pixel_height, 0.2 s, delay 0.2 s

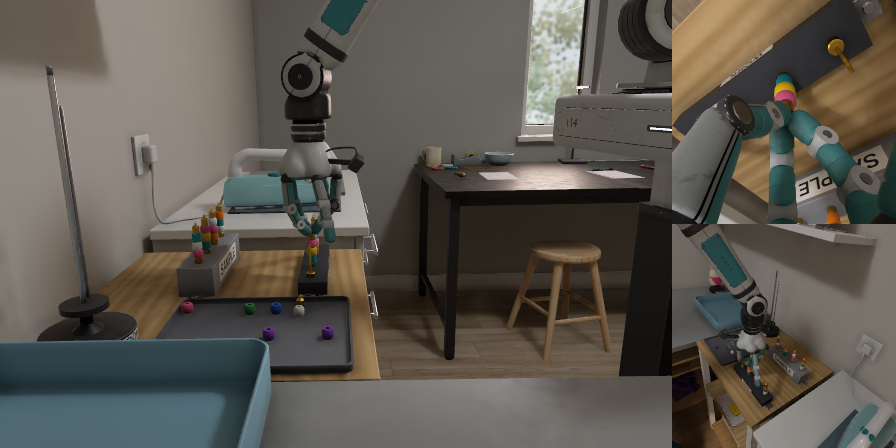R -47 218 863, 0 100 0, -100 0 1, 0, tips 0 -6 145, 110 -35 132, 7 7 146, -6 6 147, -109 -36 132. Base. Camera 313, 0 24 97, 100 2 0

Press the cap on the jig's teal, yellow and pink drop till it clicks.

R313233082500500500499t500503499i497501502m495497498r505496497l500500499 B500500500
